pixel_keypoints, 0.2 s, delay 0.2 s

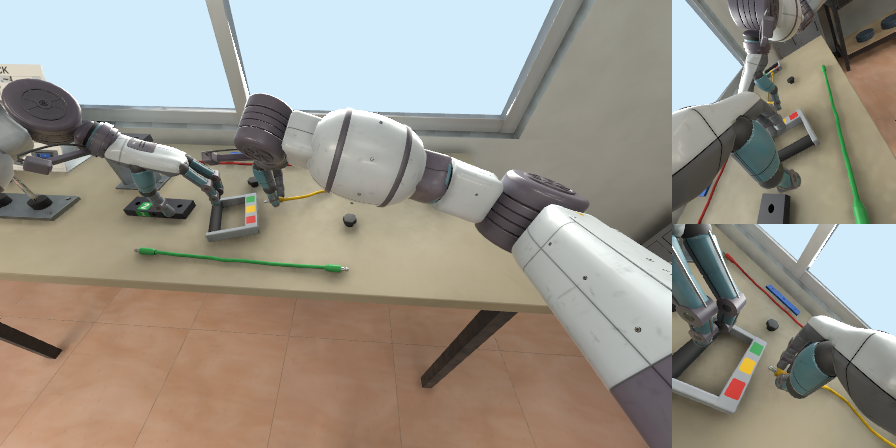R -158 -72 631, 0 70 71, -21 -70 69, 8, tips 21 42 153, 29 71 154, 5 70 154. L -329 -47 562, 12 67 73, -96 27 -9, 84, tips 21 -6 153, 30 -110 154, 6 -110 154. Base. Camera 441, 0 -71 -71

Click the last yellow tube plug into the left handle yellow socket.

R430415529440477530440470521t504529489i500483493m501490495 L337398525344474522392455522t500500500i500500500m500500500 B500500500
